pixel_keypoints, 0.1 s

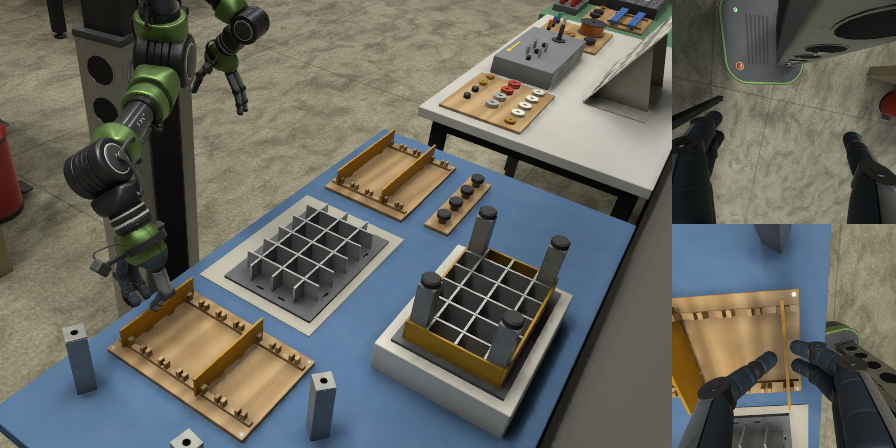R -310 124 1030, -9 80 60, -84 -38 38, 14, tips 0 -16 145, 12 15 146, -12 15 147. L -309 -331 1642, -19 76 62, -89 -40 22, 126, tips 0 75 145, 12 -74 147, -12 -74 147. Base. Camera 822, 9 -80 -60

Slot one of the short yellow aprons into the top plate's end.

R304544513319633512304620512t500500500i500500500m500500500 L386248500 B500500500
